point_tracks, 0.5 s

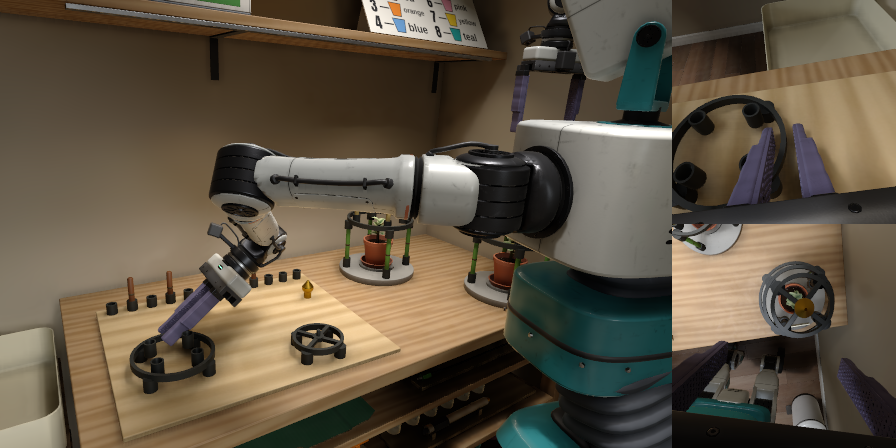R 463 -216 1002, -5 96 28, 96 -3 28, 128. L -313 204 835, -68 70 -22, -53 -26 81, 22. Base. Camera 483, 5 -96 -28
0: (551.1, 70.4, 0.968)
1: (513.3, 125.9, 0.981)
2: (568.1, 127.7, 1.023)
10: (215.5, 285.6, 0.862)
11: (165.4, 327.2, 0.852)
12: (170.4, 337.5, 0.818)
base: (0.000, 0.000, 0.000)

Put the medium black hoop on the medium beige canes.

0: (551.0, 70.3, 0.969)
1: (513.2, 125.8, 0.982)
2: (568.0, 127.5, 1.023)
10: (212.1, 288.8, 0.859)
11: (163.5, 333.4, 0.842)
12: (165.8, 338.5, 0.826)
